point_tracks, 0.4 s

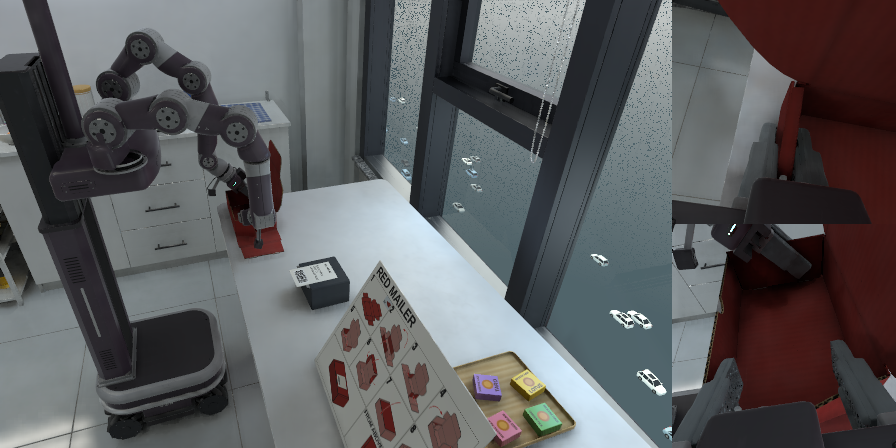R -276 -32 1501, -29 -5 95, 94 -19 28, 75. L -309 -107 1686, 60 54 58, 33 49 -81, 15. Base. Camera 838, 1 -85 -53
0: (257.2, 214.6, 1.386)
1: (238.3, 216.0, 1.487)
2: (266.6, 210.9, 1.514)
10: (229.0, 175.2, 1.616)
11: (253.6, 196.6, 1.672)
12: (251.8, 192.5, 1.700)
base: (0.000, 0.000, 0.000)

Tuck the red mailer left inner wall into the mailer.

0: (257.3, 215.9, 1.389)
1: (238.5, 217.3, 1.490)
2: (266.9, 212.0, 1.517)
10: (229.1, 175.8, 1.615)
11: (253.4, 196.7, 1.675)
12: (251.9, 193.3, 1.698)
